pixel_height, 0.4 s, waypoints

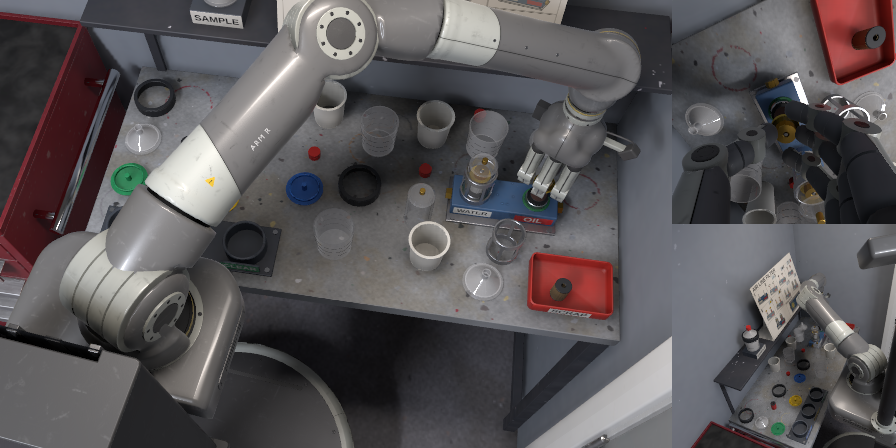R 350 1073 624, -3 100 -4, -56 -6 -83, 19, tips 0 -19 175, 30 9 175, 0 23 179, -30 10 175. Base. Camera 1199, -1 90 45, 100 1 0

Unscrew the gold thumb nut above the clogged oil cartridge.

R546174126500402501486t500514495i500501500m500483495r500500500 B500500500
